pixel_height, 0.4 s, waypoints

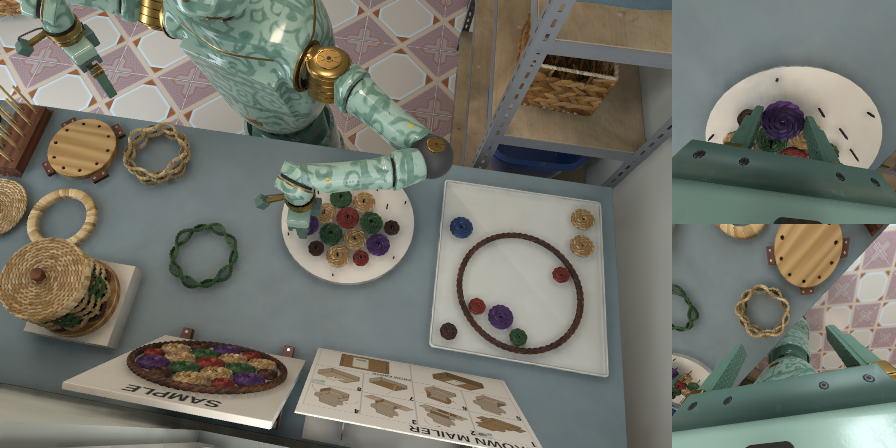R -550 860 741, 0 100 -1, -69 0 73, 110. L -89 1077 475, 1 100 -1, 12 0 99, 55. Base. Camera 1140, -1 92 40, 100 1 0

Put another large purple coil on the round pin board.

R095075281500500500500 L304224052500500500494 B500500500
